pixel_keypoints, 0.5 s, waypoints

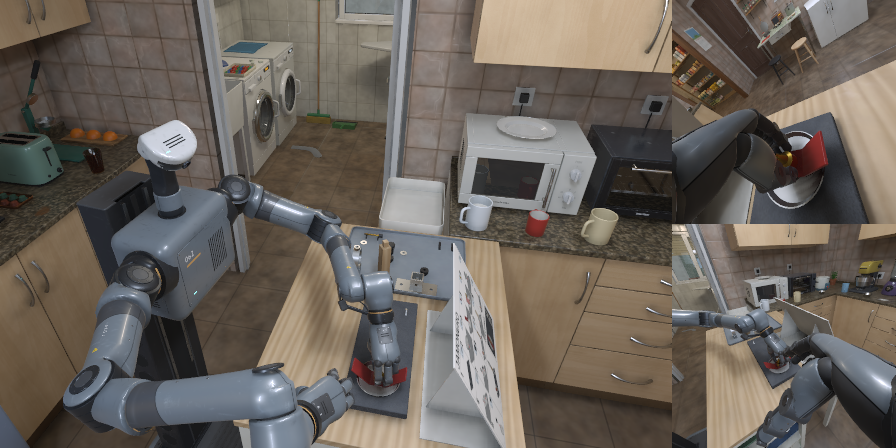R -50 301 811, -32 32 89, 87 -28 41, 96, tips 17 -13 122, 29 106 123, 6 107 125, -18 107 121. L 106 373 1138, 1 82 57, -19 -56 81, 22, tips 17 -27 124, 25 -66 125, 6 -66 125, -13 -40 66. Base. Camera 1005, 0 -83 -56

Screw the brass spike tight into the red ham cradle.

R492753499t500500500i500500500m500500500r500500500 L543673500542715493540726507t502478493i499510497m500510496r500500497 B500500500
